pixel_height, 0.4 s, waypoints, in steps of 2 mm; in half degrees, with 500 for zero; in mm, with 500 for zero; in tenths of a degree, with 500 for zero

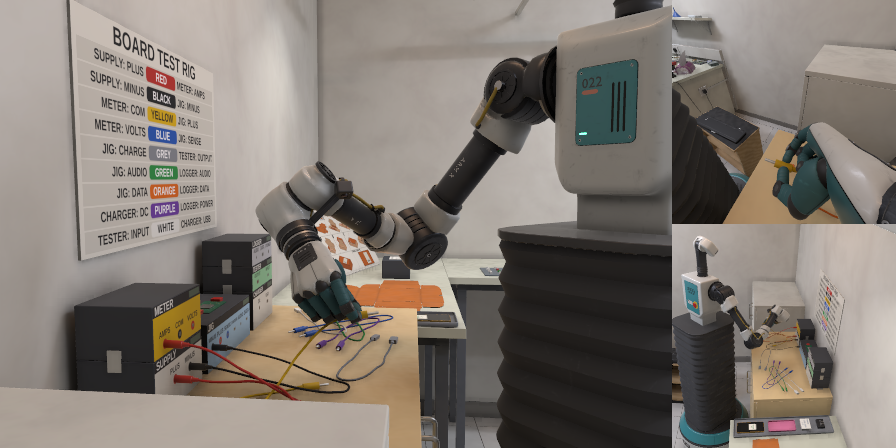R 33 205 792, 57 82 -3, -6 0 -100, 0, tips 19 38 105, 19 59 107, 7 45 62, -10 42 56, -22 42 51. Base. Camera 1198, 0 8 100, 100 1 0

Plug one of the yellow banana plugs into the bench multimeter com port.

R316314501497553490500t500505497i501494497m500500500r500500500l501499501 B500500500
